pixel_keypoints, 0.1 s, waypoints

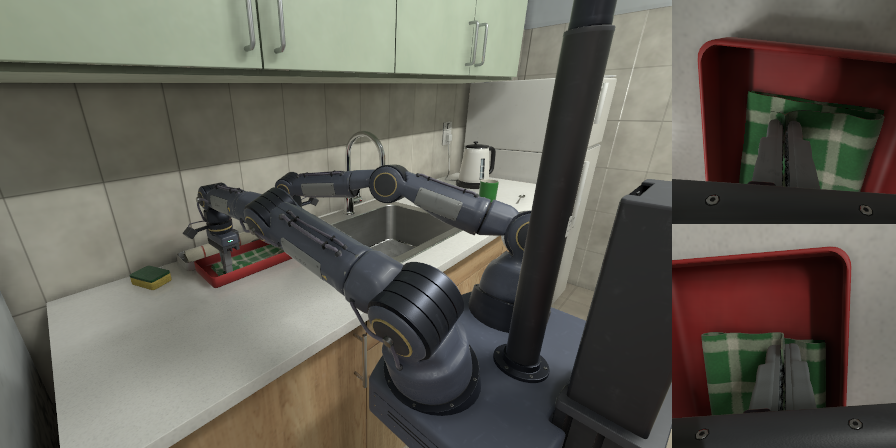R -146 71 1105, -3 83 56, 68 43 -60, 2. L -321 134 975, 5 94 34, -67 -22 71, 2. Base. Camera 480, -4 -93 -36

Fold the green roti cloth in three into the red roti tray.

R455485500452526505460534494 L385510499389563508396570490 B501500500
